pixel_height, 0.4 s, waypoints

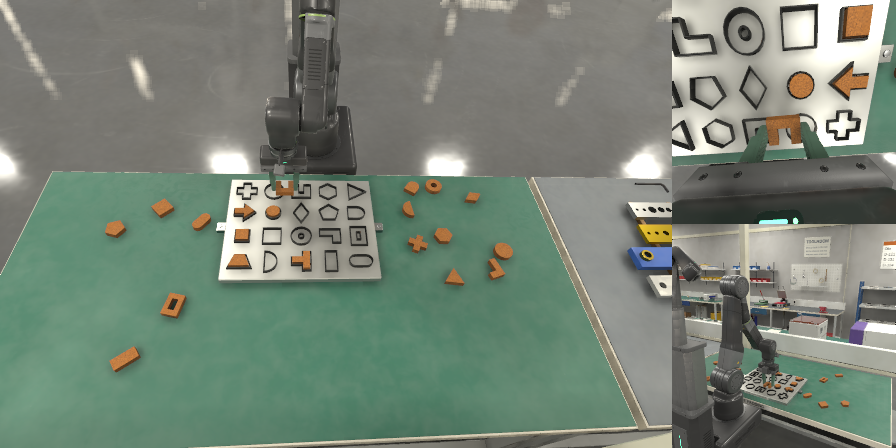R -79 786 696, -1 100 0, -100 -1 -7, 46. Base. Camera 853, 6 80 59, 100 -7 0

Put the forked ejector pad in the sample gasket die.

R300182059501502499490
